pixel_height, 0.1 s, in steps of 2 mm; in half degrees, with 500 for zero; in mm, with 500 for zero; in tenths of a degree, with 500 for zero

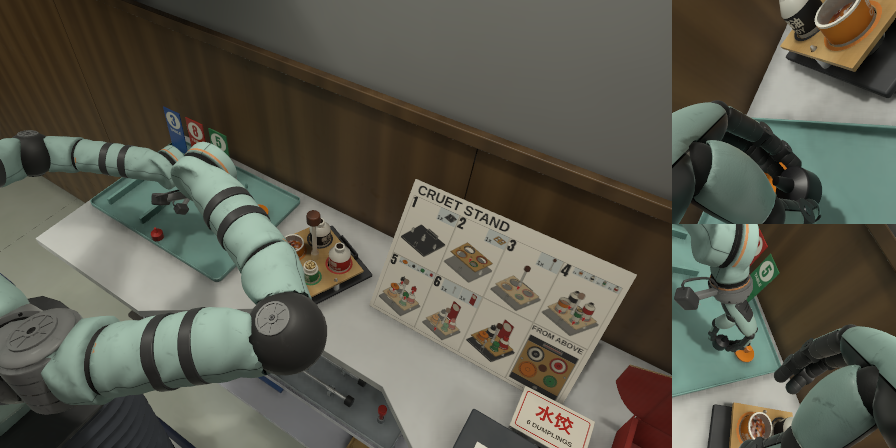R -199 678 654, 0 100 0, 1 0 100, 49, tips 13 8 105, 18 69 105, 4 70 105. L -249 896 843, 1 100 0, -94 1 -35, 23, tips 13 -20 104, 18 -55 105, 4 -56 105. Base. Camera 1765, 0 74 68, 100 0 0

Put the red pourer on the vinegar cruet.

R212209533500507500501t500499500i500500500m500500500 L212204454500500500485t501492498i499506499m500503499 B500500500
